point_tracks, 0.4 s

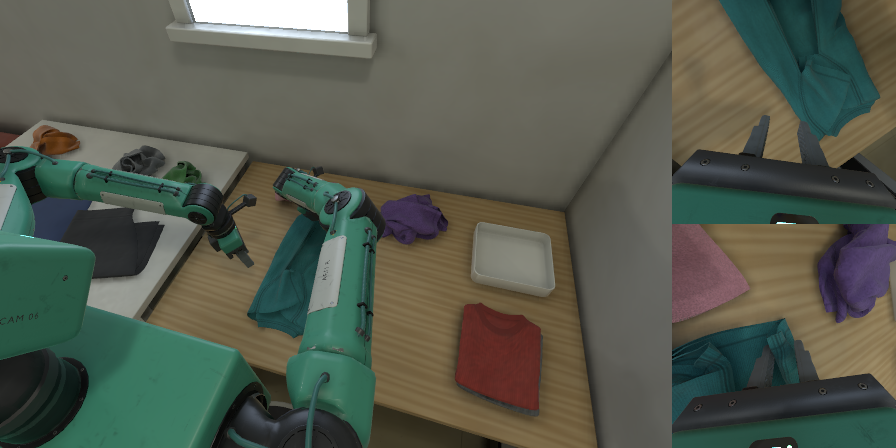R 3 -9 1099, 64 49 59, 72 -11 -68, 27. L -237 86 930, 26 62 74, 46 59 -66, 38. Base. Camera 871, -5 -64 -77
0: (309.8, 199.7, 1.028)
1: (330.6, 221.0, 1.115)
2: (341.6, 219.3, 1.083)
10: (222.5, 227.7, 0.842)
11: (248.3, 262.9, 0.911)
12: (242.0, 248.5, 0.950)
base: (0.000, 0.000, 0.000)

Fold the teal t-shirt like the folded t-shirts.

0: (307.8, 198.3, 1.026)
1: (328.2, 219.8, 1.114)
2: (339.4, 218.0, 1.082)
10: (222.4, 227.7, 0.842)
11: (248.3, 262.9, 0.911)
12: (242.0, 248.5, 0.950)
